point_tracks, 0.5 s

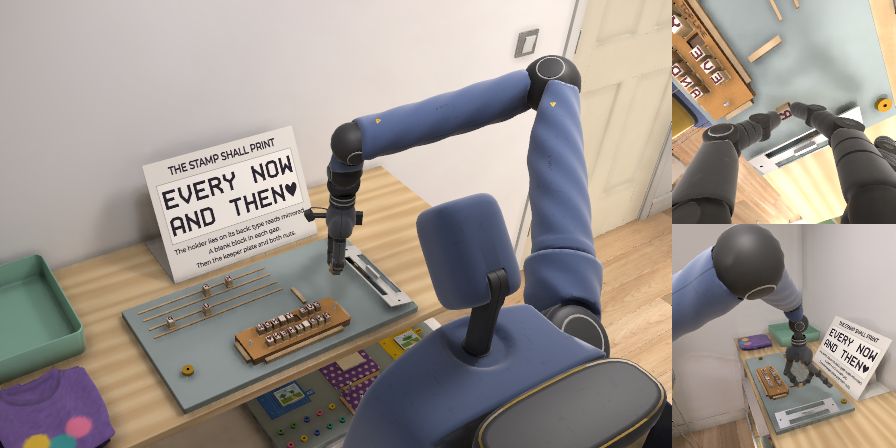R 4 94 1902, -6 80 59, 2 -60 80, 64, tips 0 -15 176, 15 17 179, -15 126 155. Base. Camera 1310, 6 -80 -60
0: (339.7, 222.1, 1.830)
1: (336.4, 273.3, 1.868)
2: (336.9, 251.2, 1.935)
3: (0.000, -0.015, 0.176)
4: (0.015, 0.017, 0.179)
5: (-0.015, 0.126, 0.155)
base: (0.000, 0.000, 0.000)

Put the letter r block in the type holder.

0: (312.6, 246.2, 1.752)
1: (309.9, 296.9, 1.796)
2: (310.6, 277.1, 1.852)
3: (0.000, -0.010, 0.174)
4: (0.015, 0.009, 0.176)
5: (-0.015, 0.126, 0.156)
